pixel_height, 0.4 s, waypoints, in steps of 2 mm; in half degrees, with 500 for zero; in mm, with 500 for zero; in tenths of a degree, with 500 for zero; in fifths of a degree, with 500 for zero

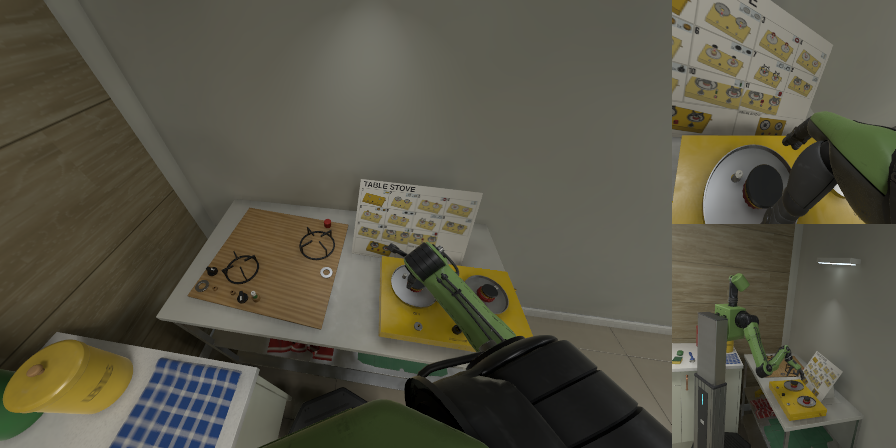R 263 618 351, 0 100 0, 75 0 67, 96, tips 15 -12 123, 23 102 125, 6 106 125, -10 40 66. Base. Head -18 48. Camera 1614, 0 74 67, 100 0 0

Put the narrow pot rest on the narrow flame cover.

R420272498500500500500t500500500i500503499m500500500r500500499 B500500527
